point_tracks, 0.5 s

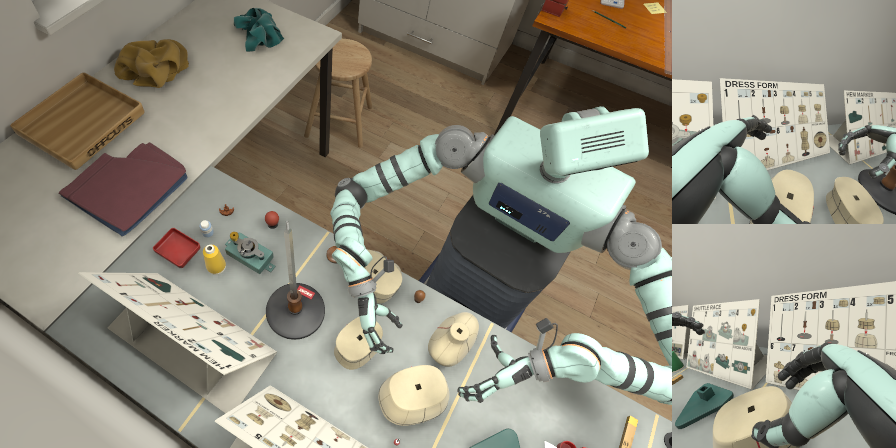R 128 253 1084, 72 62 32, -43 76 -50, 49, tips 13 9 104, 18 71 105, 3 70 105. L 289 290 1011, -67 -13 73, 61 -66 44, 81, tips 13 31 89, 17 -110 90, 4 -111 91. Base. Camera 1263, 3 -53 -85
0: (354.3, 305.4, 1.047)
1: (397.6, 322.1, 1.102)
2: (386.2, 349.0, 1.067)
3: (0.013, 0.009, 0.104)
4: (0.018, 0.071, 0.105)
5: (0.003, 0.070, 0.105)
10: (527.3, 382.4, 0.923)
11: (483.8, 342.6, 1.033)
12: (460.6, 380.2, 0.989)
13: (0.013, 0.031, 0.089)
14: (0.017, -0.110, 0.090)
15: (0.004, -0.111, 0.091)
base: (0.000, 0.000, 0.000)

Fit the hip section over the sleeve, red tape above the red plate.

0: (347.7, 336.2, 1.047)
1: (390.4, 342.8, 1.120)
2: (378.2, 381.3, 1.072)
3: (0.013, -0.006, 0.104)
4: (0.018, 0.084, 0.105)
5: (0.003, 0.085, 0.105)
10: (521.4, 390.8, 0.986)
11: (472.7, 358.0, 1.088)
12: (459.7, 400.0, 1.039)
13: (0.013, 0.026, 0.093)
14: (0.017, -0.105, 0.094)
15: (0.004, -0.106, 0.095)
base: (0.000, 0.000, -0.001)
